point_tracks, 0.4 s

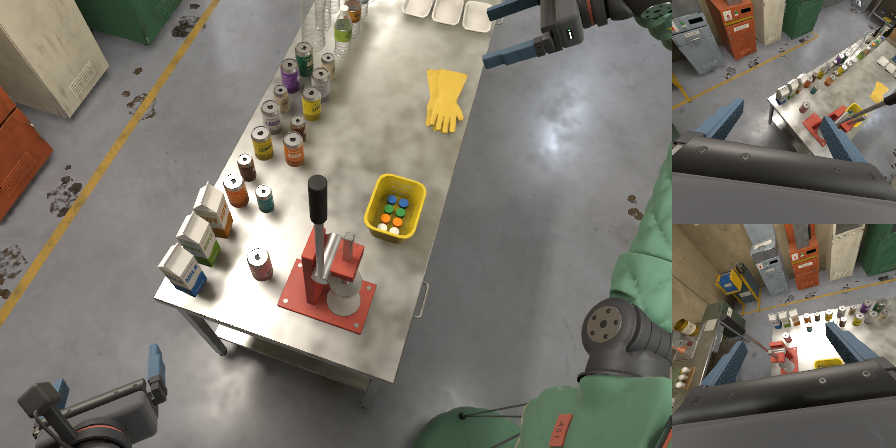R 245 -292 760, -83 13 54, 22 -82 54, 110. L -287 188 621, -31 -33 89, 92 -33 20, 107. Camera 1410, 2 -46 -89
0: (578.1, 5.7, 0.695)
1: (490.8, 61.1, 0.725)
2: (494.8, 9.9, 0.794)
10: (96.6, 440.6, 0.514)
11: (157.9, 352.5, 0.634)
12: (55.9, 391.4, 0.608)

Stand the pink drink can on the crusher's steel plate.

0: (578.1, 5.7, 0.695)
1: (490.9, 61.1, 0.725)
2: (494.8, 9.8, 0.795)
10: (131.7, 393.5, 0.607)
11: (185.5, 334.3, 0.732)
12: (98.5, 365.1, 0.708)
